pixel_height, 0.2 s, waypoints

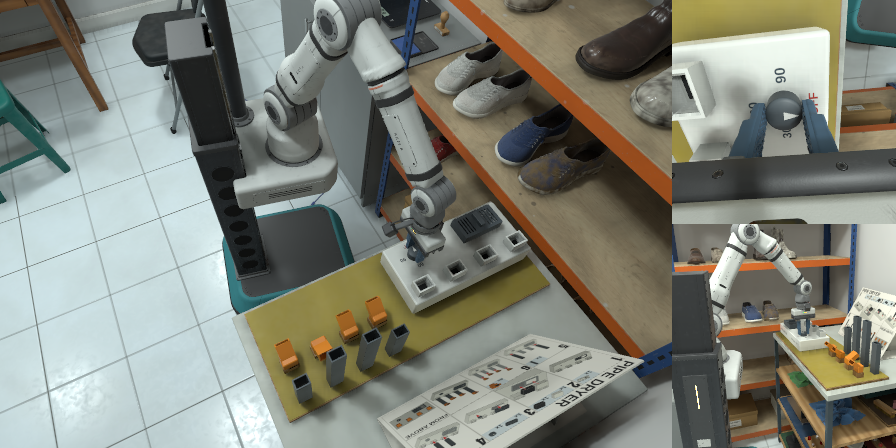R 211 949 527, 1 100 -1, -44 1 90, 33. Base. Camera 1044, 2 84 53, 100 -2 0

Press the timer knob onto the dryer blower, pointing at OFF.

R414252084500500500468 B500500500
